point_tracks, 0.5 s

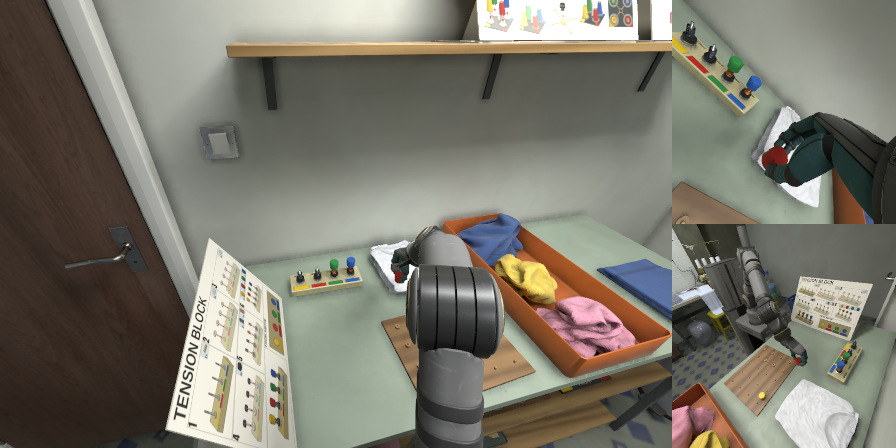R 179 143 785, 0 83 55, -16 -55 82, 21, tips 13 22 105, 20 56 105, 5 56 106. Base. Camera 1482, 0 -83 -56
0: (404.7, 239.6, 0.719)
1: (401.6, 279.1, 0.768)
2: (396.4, 268.8, 0.802)
3: (0.013, 0.022, 0.105)
4: (0.020, 0.056, 0.105)
5: (0.005, 0.056, 0.106)
base: (0.000, 0.000, 0.000)

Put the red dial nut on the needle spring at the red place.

0: (352.7, 227.7, 0.762)
1: (353.6, 263.7, 0.819)
2: (349.3, 258.3, 0.839)
3: (0.013, 0.031, 0.102)
4: (0.020, 0.051, 0.104)
5: (0.005, 0.051, 0.104)
